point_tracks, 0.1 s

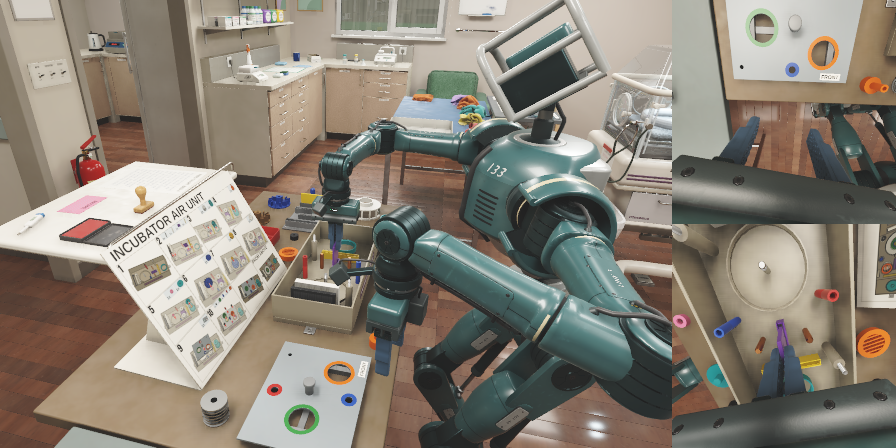R -1 52 1093, -1 89 45, -97 -12 20, 4. L 84 198 665, -2 89 45, 42 -40 81, 60. Base. Camera 630, 2 -89 -45
0: (335.2, 200.0, 1.039)
1: (339.2, 243.8, 1.090)
2: (330.1, 242.6, 1.095)
10: (395.2, 286.6, 0.611)
11: (396.9, 334.9, 0.697)
12: (380.5, 368.1, 0.632)
base: (0.000, 0.000, 0.000)

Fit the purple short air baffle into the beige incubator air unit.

0: (335.4, 203.4, 1.044)
1: (338.7, 246.7, 1.095)
2: (331.1, 245.7, 1.100)
